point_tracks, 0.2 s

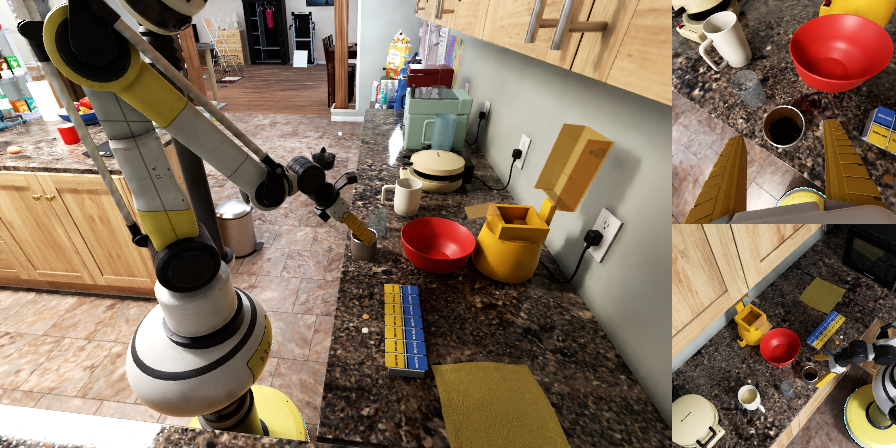R 60 18 930, 50 49 71, 54 46 -70, 106. Camera 627, -1 -83 -55
0: (335.2, 206.9, 0.844)
1: (343.8, 219.1, 0.974)
2: (370.2, 240.5, 0.886)

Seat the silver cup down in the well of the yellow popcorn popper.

0: (341.1, 212.5, 0.864)
1: (348.7, 223.9, 0.994)
2: (375.0, 245.2, 0.906)
